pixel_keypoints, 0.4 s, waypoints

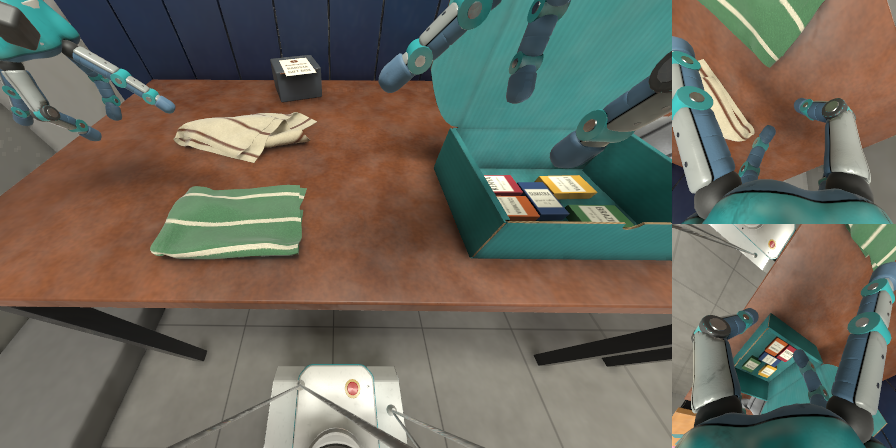R 130 -77 142, 0 58 82, 10 -81 58, 55, tips 0 -44 123, 95 0 110, 0 24 123, -94 0 110. L -311 -136 296, 5 59 80, 5 80 -60, 34, tips 0 24 123, 96 0 108, 0 -24 123, -94 0 111. Base. Head 0 52. Camera 286, 0 -61 -79

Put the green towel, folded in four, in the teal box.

R776047802608395675599323570t500518500i502500498r498500499 L150171419259386454285348454t500500500i500500500m500500500r496500496
